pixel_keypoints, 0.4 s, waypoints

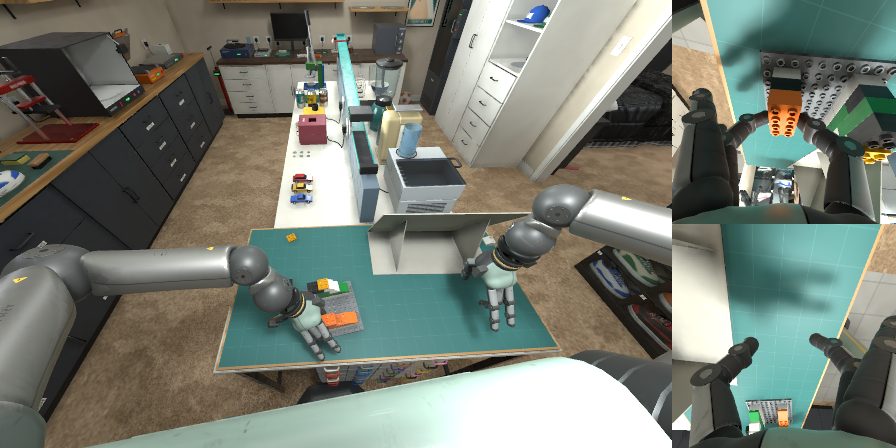R 383 178 619, 0 65 76, 23 74 -64, 59, tips 0 -39 145, 23 102 129, 0 38 146, -23 102 129. L -34 268 622, 40 55 73, -20 -72 66, 26, tips 0 22 143, 23 -85 143, 0 -22 145, -23 -78 145. Base. Camera 718, 0 -65 -76

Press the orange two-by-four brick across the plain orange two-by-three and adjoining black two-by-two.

R660562500627574504647617496t500499500i500499501m500500500r500500500 L466624500485628505489657496t500502500i500499500m500498500r500498499 B500500500
